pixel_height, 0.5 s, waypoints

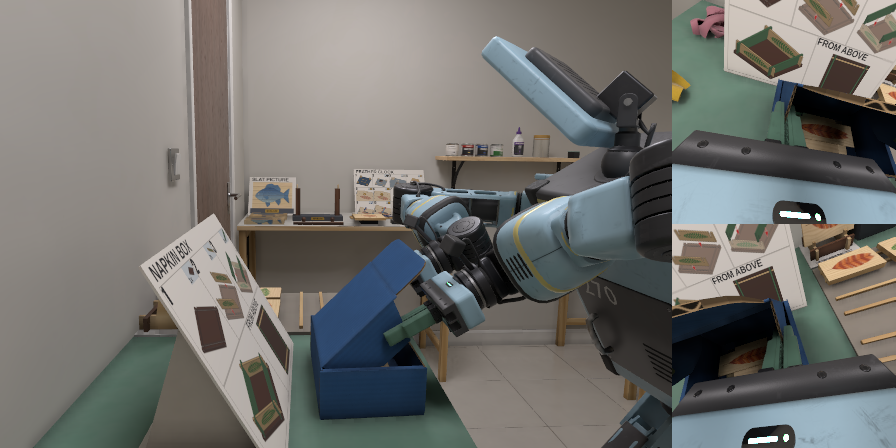R 69 265 871, -87 49 -4, -1 7 100, 2. L 86 264 674, -86 50 -8, -11 -3 99, 2. Base. Camera 387, 0 15 99, 100 -1 0

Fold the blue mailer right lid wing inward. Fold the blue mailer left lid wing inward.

R388286133509489492526 L396341113492510506498 B500500500
